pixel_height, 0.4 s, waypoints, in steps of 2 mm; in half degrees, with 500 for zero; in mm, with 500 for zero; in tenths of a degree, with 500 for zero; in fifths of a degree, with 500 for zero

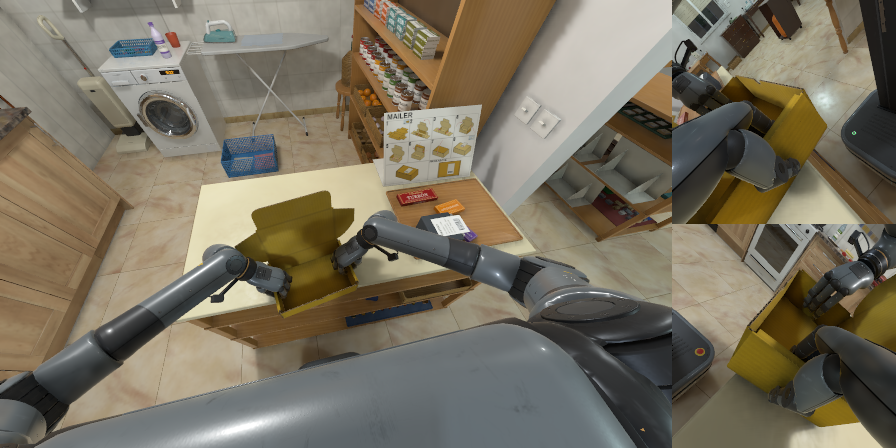R 38 710 314, -1 100 1, -94 -1 -35, 5, tips 19 34 124, 24 55 123, 6 56 124, -14 62 121. L -185 705 231, 1 100 1, -100 1 7, 2, tips 23 -38 123, 25 -61 125, 6 -52 125, -14 -64 123. Base. Head -12 55. Camera 1580, 0 82 58, 100 0 0

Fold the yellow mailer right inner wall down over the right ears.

R347268432500500499495t503521494i499494498m500496498r500500500 L276292435499500500498t499481493i499511496m500510495r500500500 B500500500 E499499
